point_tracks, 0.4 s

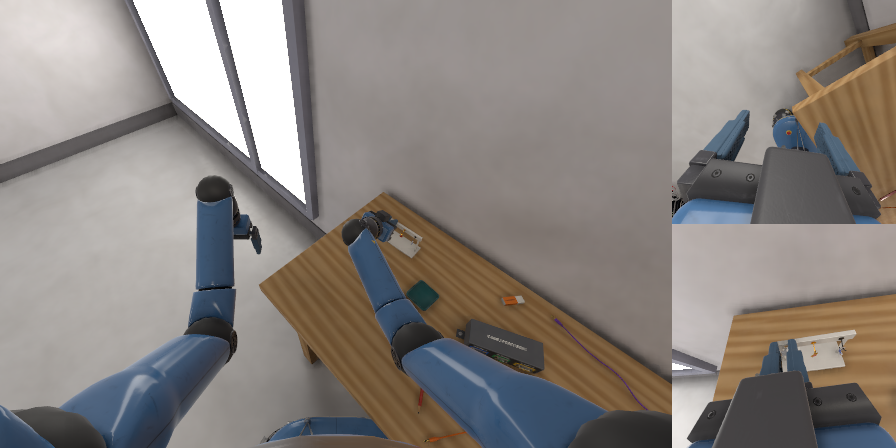R 177 -7 939, 56 -14 82, 74 52 -42, 13. L -272 69 829, 0 63 78, 100 0 0, 94. Base. Camera 826, 0 -63 -78
0: (372.9, 226.4, 0.842)
1: (385.7, 218.3, 0.946)
2: (394.0, 223.6, 0.933)
10: (227.3, 220.1, 0.736)
11: (259.4, 247.2, 0.829)
12: (219.3, 247.0, 0.829)
base: (0.000, 0.000, 0.000)

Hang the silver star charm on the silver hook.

0: (373.3, 226.0, 0.845)
1: (386.1, 218.1, 0.950)
2: (394.2, 223.2, 0.937)
10: (227.2, 220.2, 0.735)
11: (259.4, 247.2, 0.828)
12: (219.3, 247.0, 0.829)
